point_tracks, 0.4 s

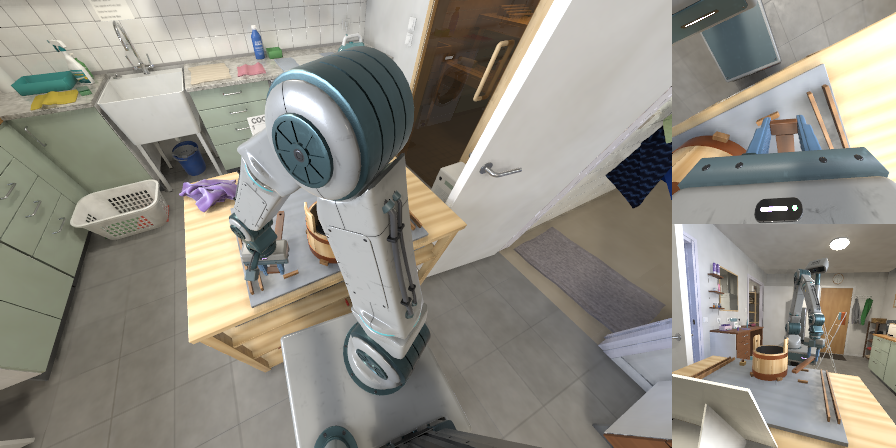R -180 135 652, 0 63 77, -100 5 -4, 35. Base. Head -18 51. Camera 1548, 0 -63 -78
0: (262.7, 246.5, 0.559)
1: (282.6, 268.7, 0.653)
2: (263.5, 269.8, 0.651)
base: (0.000, 0.000, 0.000)
head: (-0.317, 0.889)

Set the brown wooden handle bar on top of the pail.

0: (244.3, 237.7, 0.538)
1: (265.1, 264.2, 0.627)
2: (250.3, 260.9, 0.634)
